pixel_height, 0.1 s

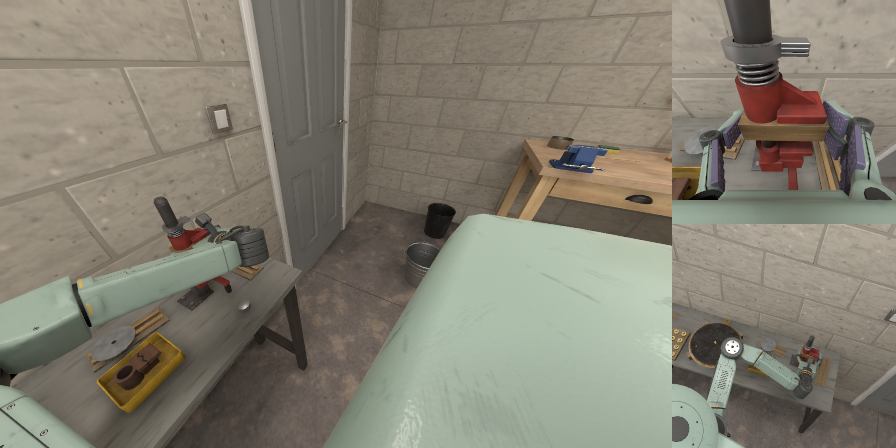R -387 401 467, -83 34 43, 46 0 89, 91. Base. Camera 610, 0 58 81, 100 0 0

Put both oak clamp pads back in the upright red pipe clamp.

R197250185500500500489
